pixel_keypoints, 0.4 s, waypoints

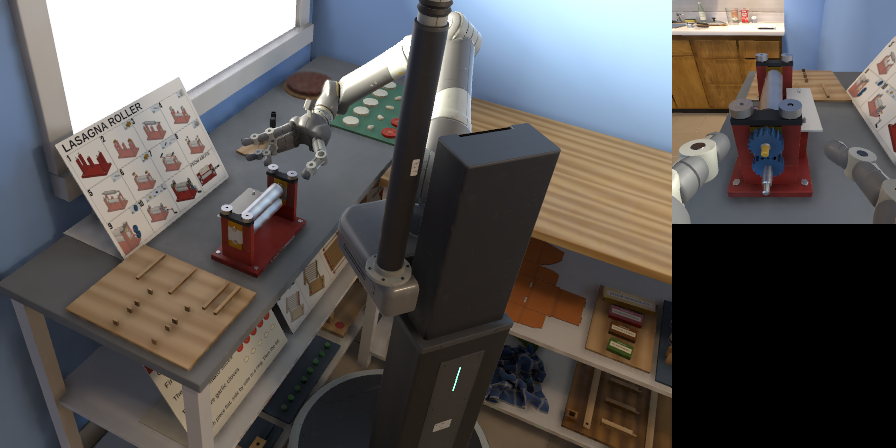R -127 -151 1594, -45 72 -52, -89 -31 35, 89, tips 0 -64 176, 30 121 161, 0 49 178, -30 125 157. Base. Camera 1870, 8 -78 -62

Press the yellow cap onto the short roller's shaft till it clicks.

R467346493458407511432395504t500515500i500504496m500481500r500500500 B500500500
